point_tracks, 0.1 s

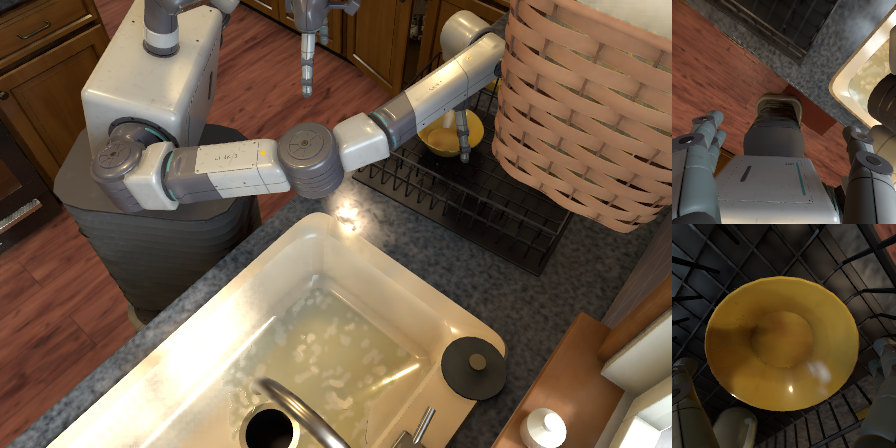R 250 -211 1156, 4 57 82, -20 -80 56, 126, tips 0 -97 130, 12 95 133, -12 95 133. L -42 -301 968, 0 57 82, -12 81 -57, 126, tips 0 75 145, 12 -74 147, -12 -74 147. Camera 1050, 0 -57 -82
0: (456.0, 84.9, 1.057)
1: (459.1, 151.4, 1.115)
2: (437.5, 105.2, 1.197)
3: (0.000, -0.097, 0.130)
4: (0.012, 0.095, 0.133)
5: (-0.012, 0.095, 0.133)
10: (309.5, 0.9, 0.869)
11: (306.3, 86.9, 0.926)
12: (317.5, 36.4, 1.009)
13: (0.000, 0.075, 0.145)
14: (0.012, -0.074, 0.147)
15: (-0.012, -0.074, 0.147)

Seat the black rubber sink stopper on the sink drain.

0: (456.6, 81.5, 1.050)
1: (459.7, 148.6, 1.108)
2: (438.0, 102.3, 1.190)
3: (0.000, -0.091, 0.136)
4: (0.012, 0.088, 0.138)
5: (-0.012, 0.090, 0.136)
10: (309.5, 0.9, 0.869)
11: (306.4, 86.9, 0.926)
12: (317.6, 36.5, 1.009)
